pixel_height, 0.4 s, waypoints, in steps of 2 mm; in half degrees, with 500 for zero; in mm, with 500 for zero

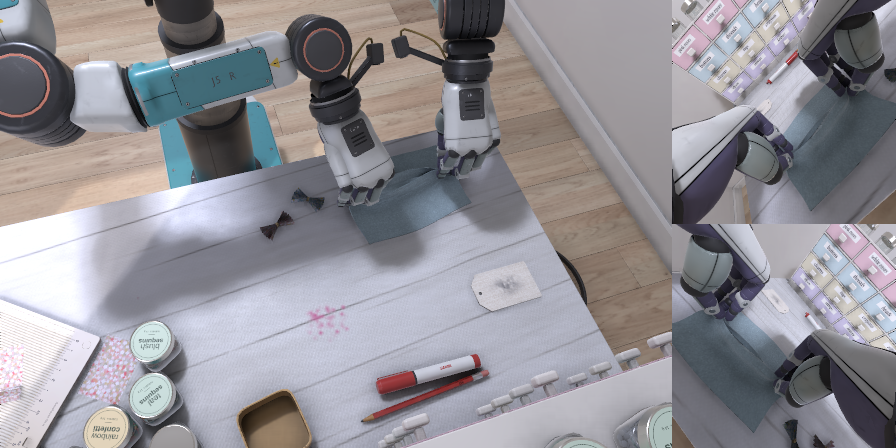R 71 621 395, 0 100 0, 56 0 -83, 0, tips 15 41 122, 20 53 120, 4 51 123, -13 47 119, -28 50 106. L 192 621 443, 0 100 0, -15 0 99, 0, tips 16 -46 118, 21 -58 122, 4 -54 122, -13 -52 119, -28 -54 107. Camera 1405, 4 88 48, 100 -5 0

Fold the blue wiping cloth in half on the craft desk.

R363195386t504524487i500487495m500494497r500504501l499503501 L440171385t502485492i500513495m501503498r500498500l500498500
